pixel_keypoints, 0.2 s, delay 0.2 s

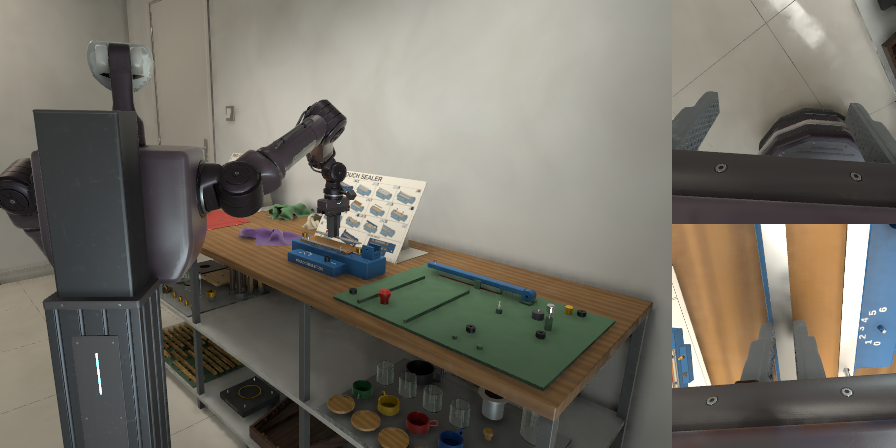R -9 31 1509, -1 97 24, -70 17 -69, 15. L -662 227 1520, -2 97 23, 100 0 7, 110. Base. Camera 1237, 2 -97 -23

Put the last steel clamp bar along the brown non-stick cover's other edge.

R497467503499518500494520505 L303548500 B500500500
